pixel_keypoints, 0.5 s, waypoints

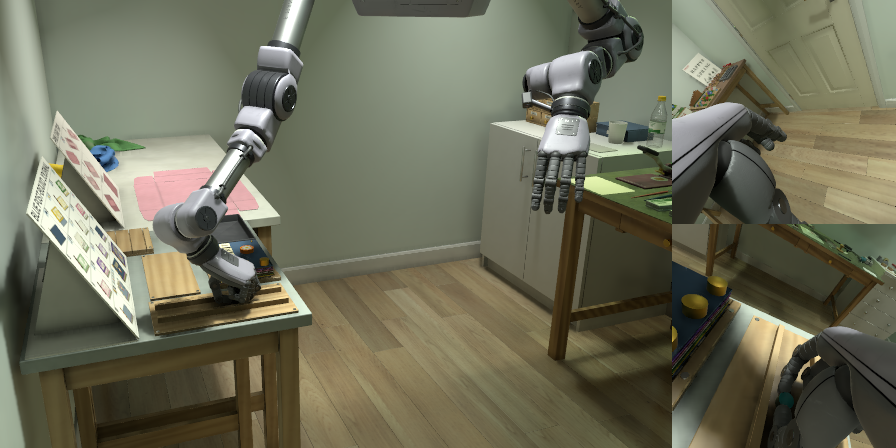R -204 163 1326, -5 89 46, 99 -3 16, 3, tips 16 32 108, 22 58 110, 5 44 67, -12 41 59, -27 37 54. L 368 -50 1125, 0 94 33, 42 -30 85, 96, tips 15 12 123, 26 -105 124, 5 -106 125, -16 -106 122, -40 -102 103. Base. Camera 595, 0 -94 -33

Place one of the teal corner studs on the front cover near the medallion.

R399533495396610496404609495t501505498i500495498m500501496r500501498l500501498 L717354500 B500500500
